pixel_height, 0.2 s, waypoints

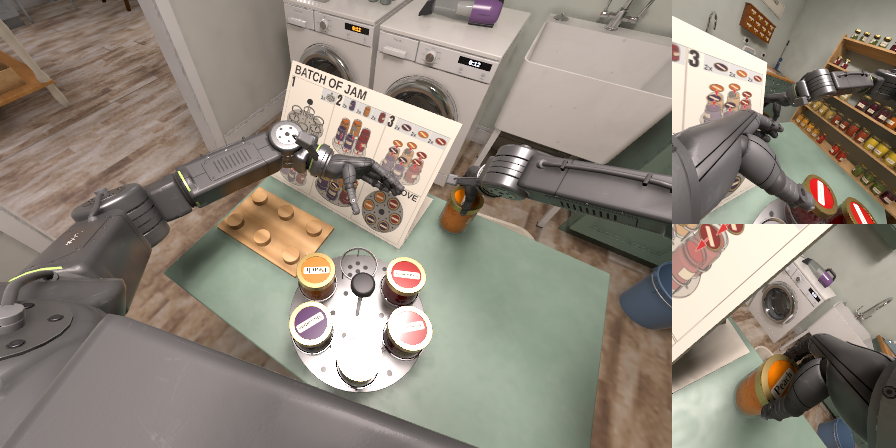R 290 498 415, -1 100 -1, 29 1 96, 65, tips 11 3 105, 18 81 106, 4 82 105, -11 79 102, -23 79 90. L 78 409 342, 50 34 -80, -85 1 -52, 81, tips 13 10 103, 18 -89 104, 3 -90 106, -11 -90 102, -23 -87 86. Base. Camera 599, 0 82 57, 100 0 0

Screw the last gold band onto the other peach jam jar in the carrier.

R463198100501522500485t502542492i498479501m501482499r501493500l500501500 L377197190t500501500i500501500m500500500r500500500l500500500 B500500500
